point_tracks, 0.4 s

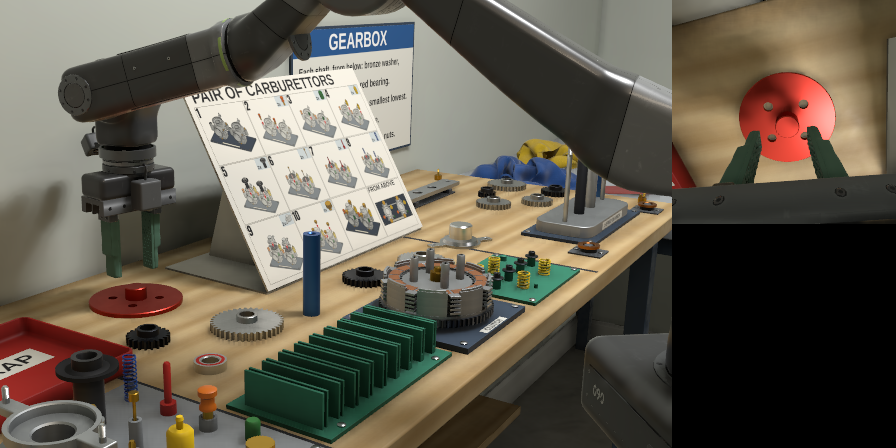R -261 50 1146, -1 97 24, 66 -17 73, 46. Base. Camera 394, 1 -97 -26
0: (127.7, 169.9, 1.117)
1: (109.9, 267.2, 1.122)
2: (152.4, 256.6, 1.170)
base: (0.000, 0.000, 0.000)

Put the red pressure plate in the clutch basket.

0: (129.2, 172.3, 1.119)
1: (111.4, 269.4, 1.124)
2: (153.8, 258.7, 1.173)
